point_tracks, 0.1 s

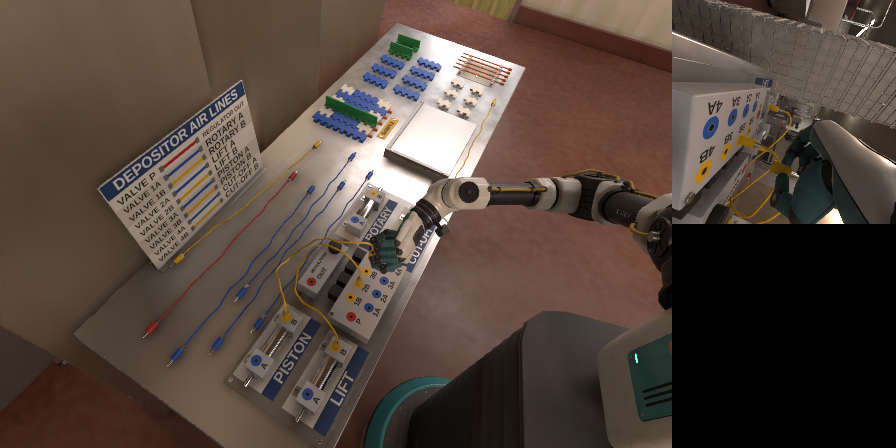R 70 70 844, -93 22 28, -1 78 -63, 2, tips 18 34 106, 19 57 107, 6 45 63, -10 43 56, -22 42 51. Base. Camera 1688, 7 -58 -81
0: (419.3, 243.1, 0.810)
1: (365.8, 250.0, 0.851)
2: (366.2, 258.0, 0.837)
3: (0.018, 0.034, 0.106)
4: (0.019, 0.057, 0.107)
5: (0.006, 0.045, 0.063)
6: (-0.010, 0.043, 0.056)
7: (-0.022, 0.042, 0.051)
base: (0.000, 0.000, 0.000)

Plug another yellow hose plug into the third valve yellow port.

0: (416.3, 249.9, 0.836)
1: (363.9, 256.4, 0.870)
2: (364.6, 263.9, 0.858)
3: (0.019, 0.043, 0.102)
4: (0.020, 0.049, 0.103)
5: (0.006, 0.044, 0.064)
7: (-0.021, 0.041, 0.052)
base: (0.000, 0.000, -0.001)
